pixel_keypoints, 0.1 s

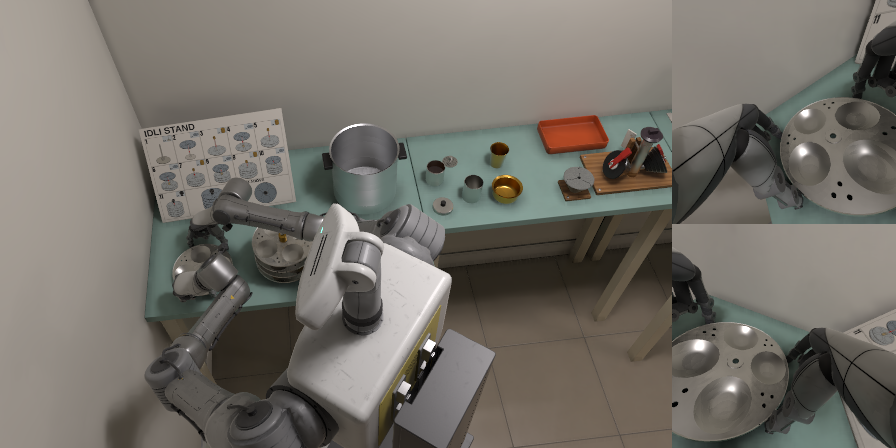R -383 66 1885, 2 72 70, -99 -10 13, 61, tips 10 -2 134, 16 103 136, 7 47 80, -11 44 71. L -398 194 1793, 5 44 90, 100 1 -6, 60, tips 10 1 135, 16 -103 136, 7 -47 76, -11 -44 68. Base. Camera 1564, -5 -59 -81

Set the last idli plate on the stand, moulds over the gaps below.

R364491498386536498357531499t500500500i500500500m500500499r500500500 L350574502376597502346597502t500500500i500499500m500500500r500500500 B500500500
